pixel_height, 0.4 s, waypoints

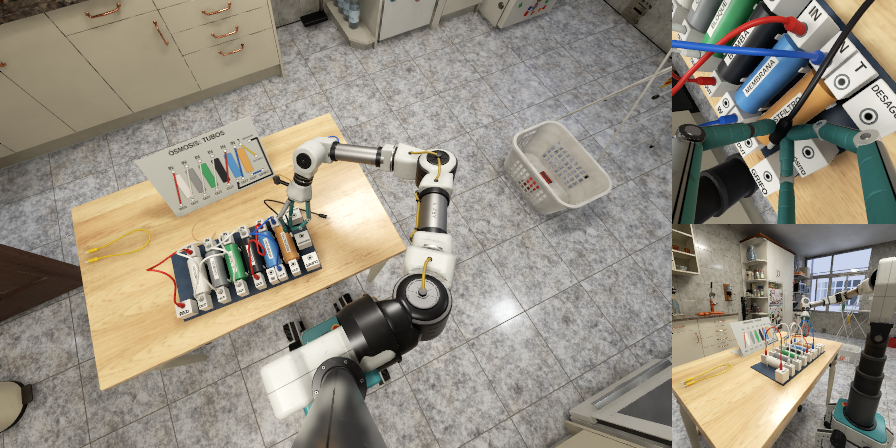R -165 1001 367, -29 84 -46, 68 52 52, 8, tips 0 -15 199, 5 7 196, -4 6 196. Base. Camera 1121, 0 93 36, 100 0 0

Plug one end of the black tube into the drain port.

R290219122537492537492t500518494i494486496m506488496 B500500500
